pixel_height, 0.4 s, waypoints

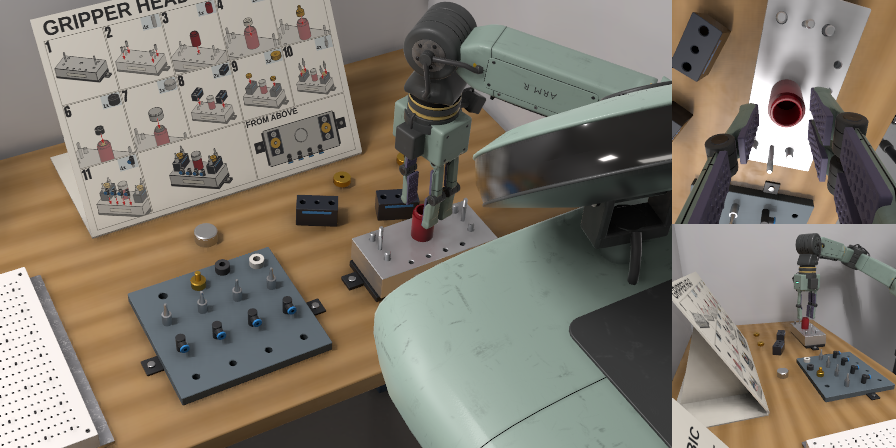R 139 963 1082, 0 100 0, 66 0 -75, 38. Base. Camera 1070, 2 68 73, 100 -3 0

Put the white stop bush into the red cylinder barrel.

R377183140500497500491 B500500500
